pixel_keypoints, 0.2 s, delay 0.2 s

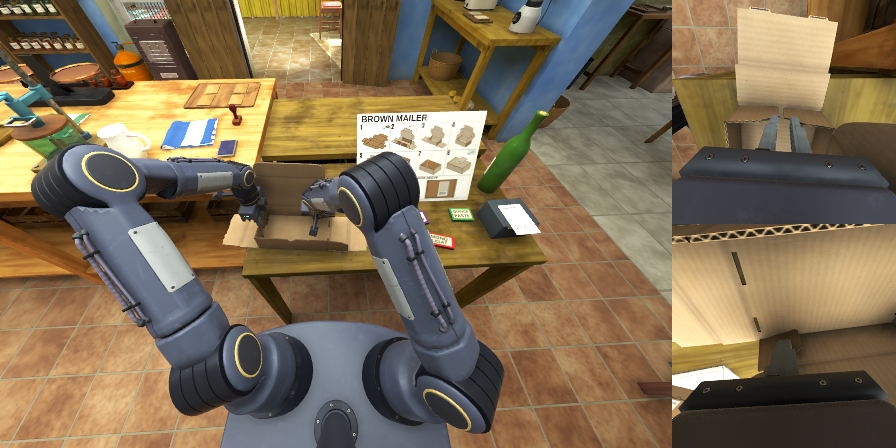R -62 -35 828, -6 18 98, -100 -7 -5, 0. L -270 -14 801, 0 54 84, 4 -84 54, 17. Base. Head 2 54. Camera 705, 0 -58 -81

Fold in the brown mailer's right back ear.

R485469485490486485482485484 L414465518426489518424504510 B500500500 E501500
